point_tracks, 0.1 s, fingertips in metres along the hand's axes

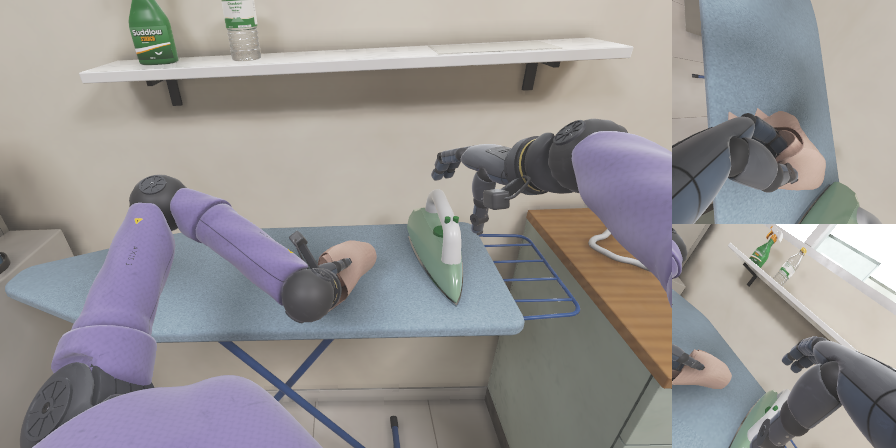R 180 -38 566, -10 57 81, -32 -79 52, 83, tips 17 -11 104, 26 92 106, 7 92 106. L 11 79 727, 62 -33 71, 51 -53 -68, 0, tips 17 -32 107, 26 -47 108, 7 -48 108. Camera 1420, -5 -86 -51
0: (495.5, 133.8, 0.468)
1: (477.1, 225.0, 0.539)
2: (442.8, 171.1, 0.593)
3 thumb: (0.017, -0.011, 0.104)
4 index: (0.026, 0.092, 0.106)
5 middle: (0.007, 0.092, 0.106)
10: (296.4, 294.7, 0.642)
11: (343.8, 262.8, 0.721)
12: (338.2, 267.7, 0.734)
13 thumb: (0.017, -0.032, 0.107)
14 index: (0.026, -0.047, 0.108)
15 middle: (0.007, -0.048, 0.108)

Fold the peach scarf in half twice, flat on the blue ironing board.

0: (495.6, 134.0, 0.469)
1: (477.2, 225.1, 0.540)
2: (442.9, 171.2, 0.593)
4 index: (0.026, 0.093, 0.106)
10: (295.5, 279.8, 0.619)
11: (340.6, 245.1, 0.701)
12: (335.7, 251.6, 0.714)
13 thumb: (0.022, -0.071, 0.083)
14 index: (0.026, -0.020, 0.090)
15 middle: (0.007, -0.030, 0.099)
